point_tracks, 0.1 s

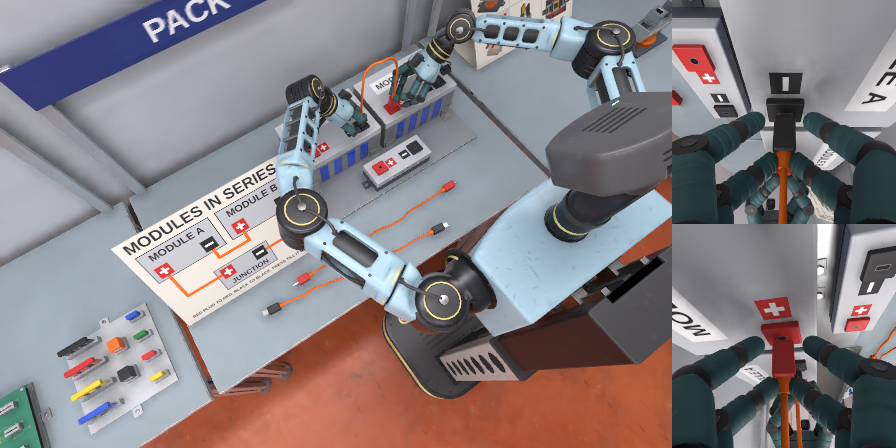R 172 -349 1040, -55 52 65, 38 85 -37, 28, tips 19 -22 131, 19 22 131, -19 11 129, -19 -11 129. L 54 -281 1018, 54 0 84, -53 -77 35, 29, tips 19 22 131, 19 -22 131, -19 -11 129, -19 11 129. Base. Camera 1012, -6 -38 -92
0: (429.5, 59.2, 0.961)
1: (394.4, 88.3, 1.049)
2: (402.2, 101.2, 1.031)
3: (0.019, -0.022, 0.131)
4: (0.019, 0.022, 0.131)
5: (-0.019, 0.011, 0.129)
6: (-0.019, -0.011, 0.129)
10: (330.5, 105.5, 0.917)
11: (350.4, 111.2, 1.026)
12: (360.5, 123.5, 1.009)
13: (0.019, 0.022, 0.131)
14: (0.019, -0.022, 0.131)
15: (-0.019, -0.011, 0.129)
16: (-0.019, 0.011, 0.129)
base: (0.000, 0.000, 0.000)

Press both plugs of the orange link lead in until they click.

0: (428.4, 61.8, 0.969)
1: (393.8, 90.6, 1.057)
2: (401.6, 103.5, 1.039)
5: (-0.019, -0.008, 0.119)
6: (-0.019, 0.007, 0.119)
10: (331.3, 107.5, 0.926)
11: (350.9, 113.2, 1.035)
12: (360.9, 125.4, 1.018)
13: (0.019, 0.023, 0.131)
14: (0.019, -0.023, 0.131)
15: (-0.019, 0.008, 0.120)
16: (-0.019, -0.008, 0.120)
